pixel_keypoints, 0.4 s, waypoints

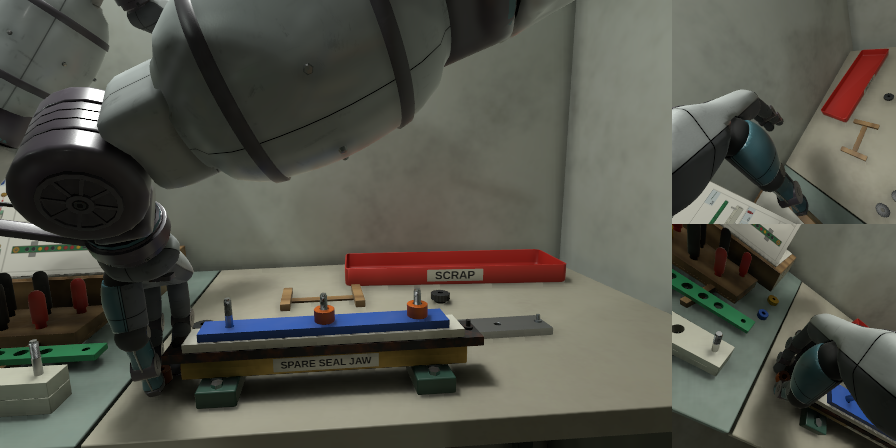R -193 156 433, 4 98 17, -5 -17 98, 12, tips 21 39 153, 34 70 155, 8 72 153. L -219 -176 639, 3 98 17, -53 16 -83, 119, tips 21 13 152, 30 -130 154, 6 -130 154. Base. Camera 242, -3 -98 -17

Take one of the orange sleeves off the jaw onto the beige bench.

R311557502317729496331702506t500499500i500501500m500501501 L357217501 B500500500
